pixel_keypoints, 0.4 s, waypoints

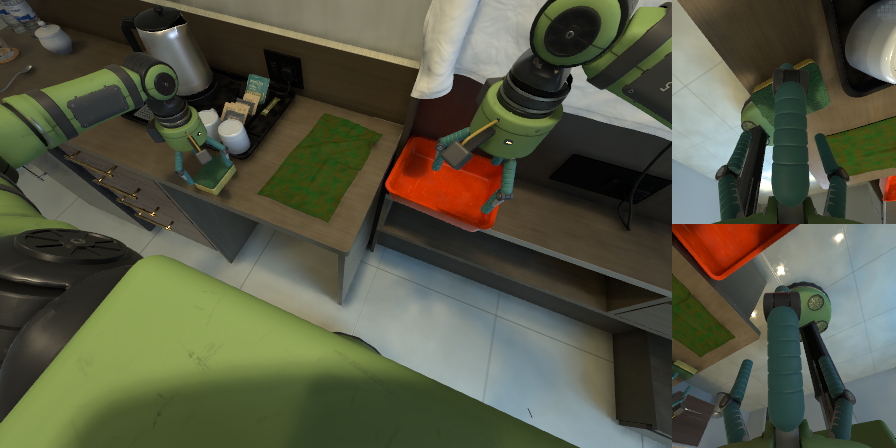R 215 -70 443, 0 49 87, 92 35 -19, 102. L -317 -140 678, 0 49 87, 40 -80 45, 97. Camera 586, 0 -49 -87

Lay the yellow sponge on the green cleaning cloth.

R675341501595414501675453499 L345356502383388501354439501
